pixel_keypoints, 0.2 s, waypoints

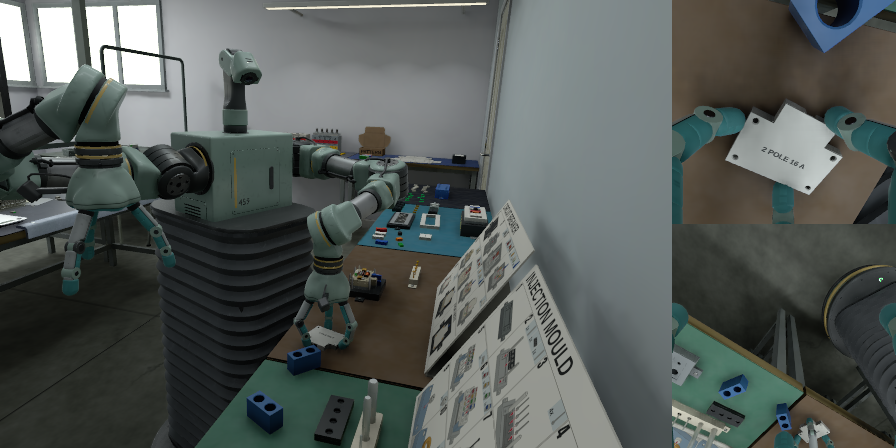R -340 60 658, -3 96 26, 16 -25 95, 142, tips 0 -82 147, 71 41 147, -71 41 147. L -21 236 916, -3 96 26, -90 9 -44, 70, tips 0 42 147, 35 -20 147, -39 -24 147. Base. Camera 485, 4 -96 -26

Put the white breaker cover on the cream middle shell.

R267441500236589500307534500 L491579502473662506505652499t500492498i493504498m510508498 B500500500
